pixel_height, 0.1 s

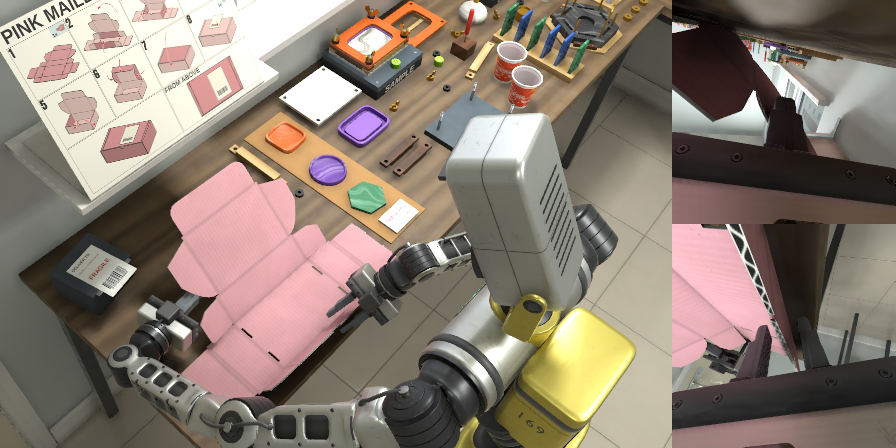R 106 1261 698, -66 72 -21, 68 46 -56, 30. L -177 1236 736, 50 12 86, -86 -2 51, 0. Base. Camera 1303, 6 80 59, 100 -8 0

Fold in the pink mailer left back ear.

R339318043500500504500 L198290067500500500500 B500500500
